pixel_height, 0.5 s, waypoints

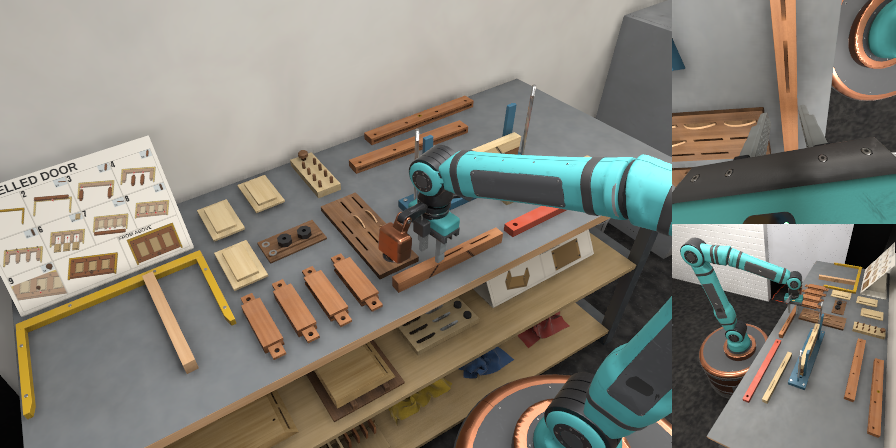R 148 853 859, 0 100 0, 61 0 -79, 40. Base. Camera 915, -5 66 75, 100 8 0

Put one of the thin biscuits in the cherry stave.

R413236075500412500478
